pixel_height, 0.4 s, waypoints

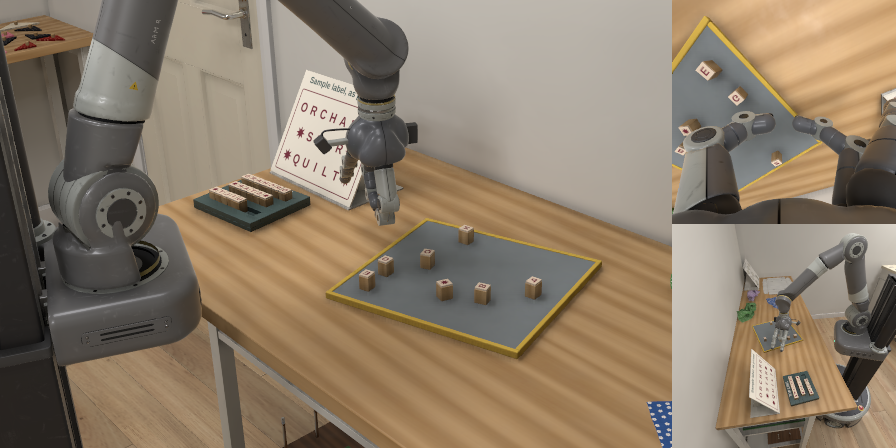R 35 664 1406, -1 100 5, -20 -5 98, 20, tips 0 -23 158, 30 125 157, 0 21 160, -30 124 157. Base. Camera 748, -2 44 90, 100 5 0

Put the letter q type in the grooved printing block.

R421226078499565499499t500500500i500499500m500500501r500499501 B500500500
